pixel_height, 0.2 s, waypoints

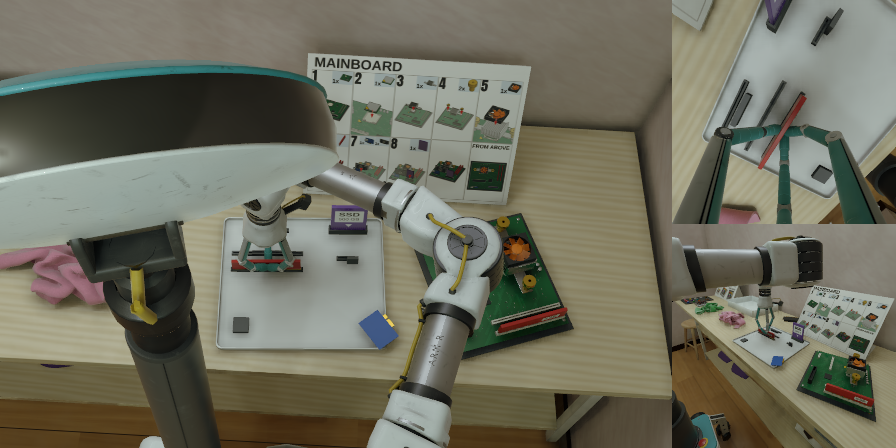R -89 1437 701, -1 100 0, 1 0 -100, 2, tips 0 -11 198, 3 4 199, -5 4 198. Base. Camera 1472, 3 88 48, 100 -3 0

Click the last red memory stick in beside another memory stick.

R270261050500500500523t500520492i476484486m524485488 B500500500
